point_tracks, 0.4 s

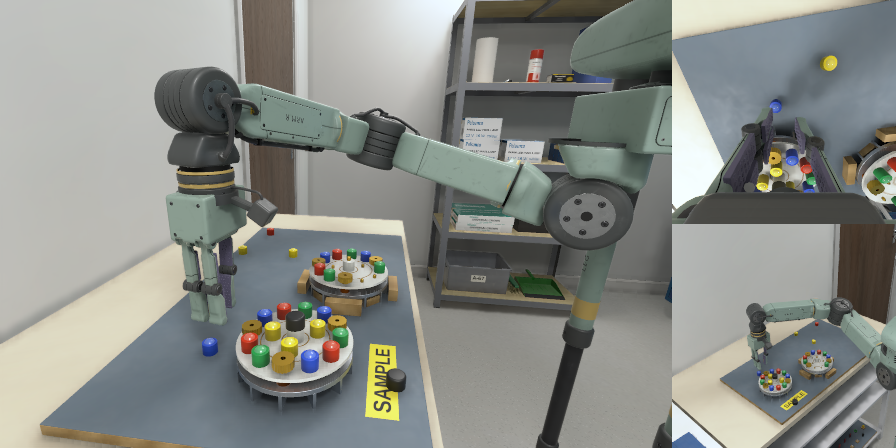R -153 100 459, -1 96 29, 28 -27 92, 28. Base. Camera 315, 2 -96 -28
0: (208.8, 210.8, 0.425)
1: (205.8, 309.3, 0.437)
2: (227.6, 291.6, 0.482)
base: (0.000, 0.000, 0.000)

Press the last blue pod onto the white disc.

0: (198.9, 232.2, 0.422)
1: (195.5, 330.8, 0.434)
2: (217.2, 311.0, 0.479)
